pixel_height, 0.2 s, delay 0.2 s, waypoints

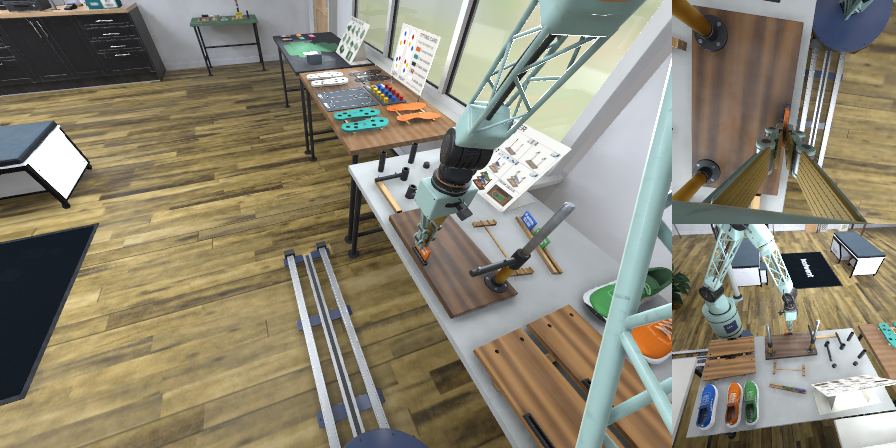R 279 631 494, -1 100 3, -95 0 -30, 4. Base. Head 37 48. Camera 731, 0 74 67, 100 0 0

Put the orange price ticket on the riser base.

R422242096509501502496 B500500500 E495500
